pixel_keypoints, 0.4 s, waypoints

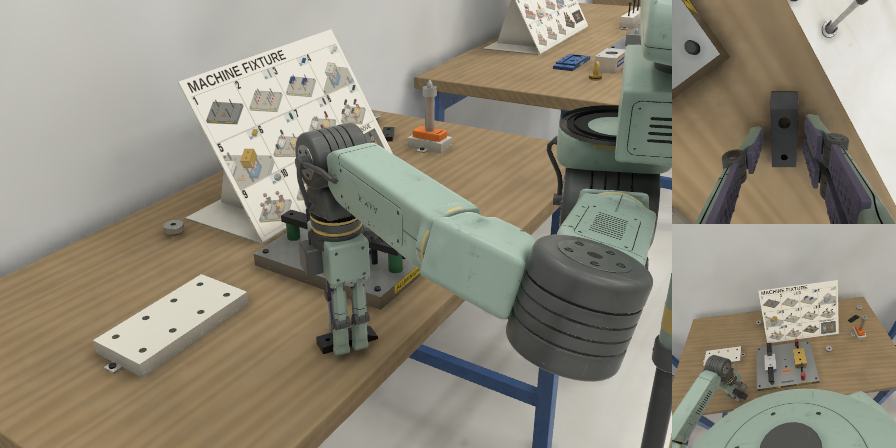R 9 138 957, 6 89 45, 35 41 -84, 41. Base. Camera 581, -6 -89 -45

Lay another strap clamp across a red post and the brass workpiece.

R501539501501644491511668511 B500500500
